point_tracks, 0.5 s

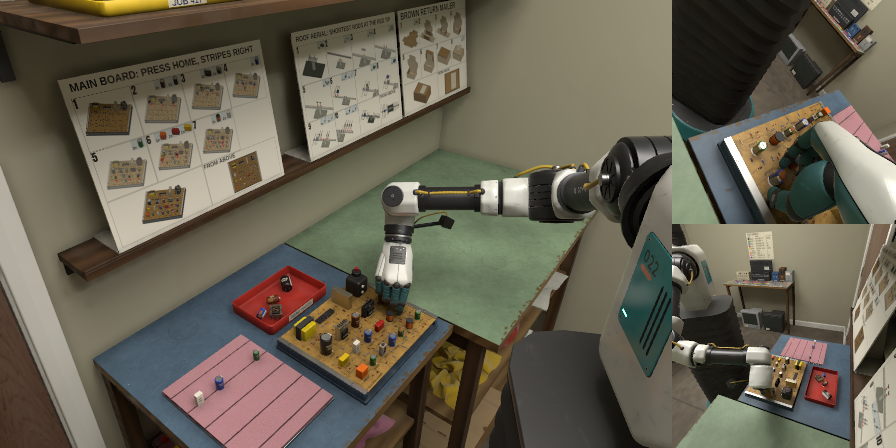R 141 177 1095, 0 86 51, -15 51 -85, 14, tips 15 26 125, 15 67 126, 6 43 74, -10 40 66, -21 39 60. Base. Camera 735, 1 -86 -52
0: (402.6, 258.4, 1.033)
1: (399.1, 298.0, 1.109)
2: (398.4, 307.9, 1.081)
3: (0.015, 0.026, 0.125)
4: (0.015, 0.067, 0.126)
5: (0.006, 0.043, 0.074)
6: (-0.010, 0.040, 0.066)
7: (-0.021, 0.039, 0.060)
base: (0.000, 0.000, 0.000)

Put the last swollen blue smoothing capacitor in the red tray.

0: (402.5, 259.1, 1.035)
1: (398.8, 300.6, 1.105)
2: (398.4, 306.4, 1.088)
3: (0.015, 0.036, 0.125)
4: (0.016, 0.056, 0.126)
